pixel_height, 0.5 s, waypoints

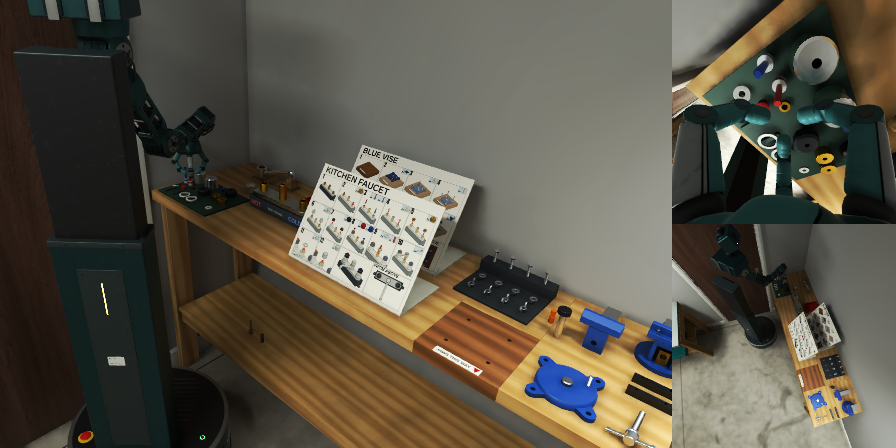R -513 731 1789, 0 100 0, 97 0 -25, 34, tips 0 -26 136, 22 13 137, -22 13 137. Base. Camera 791, 2 45 89, 100 -5 0

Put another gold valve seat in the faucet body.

R192187010500500500501t500500500i500500500m500500500 B500500500
